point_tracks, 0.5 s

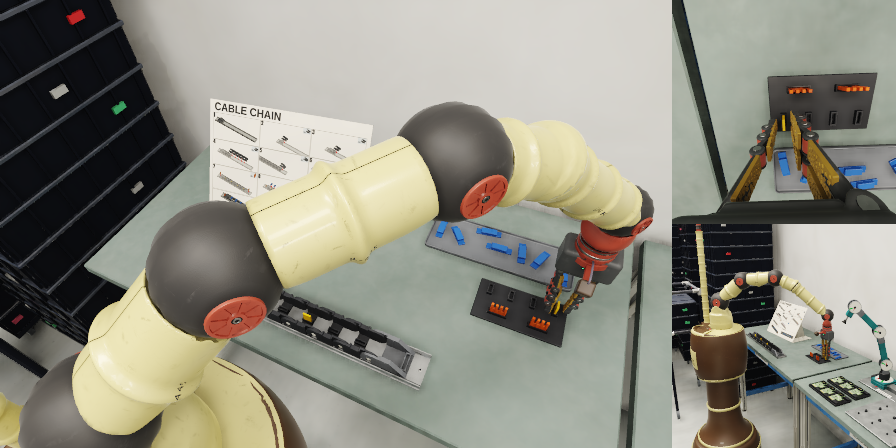R 453 157 856, 7 65 76, -90 -29 33, 22. Base. Camera 824, -8 -66 -75
0: (581.4, 267.1, 0.765)
1: (570.6, 304.7, 0.849)
2: (548.3, 297.3, 0.863)
base: (0.000, 0.000, 0.000)

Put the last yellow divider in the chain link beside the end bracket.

0: (581.6, 267.2, 0.765)
1: (564.8, 302.8, 0.853)
2: (554.2, 299.3, 0.859)
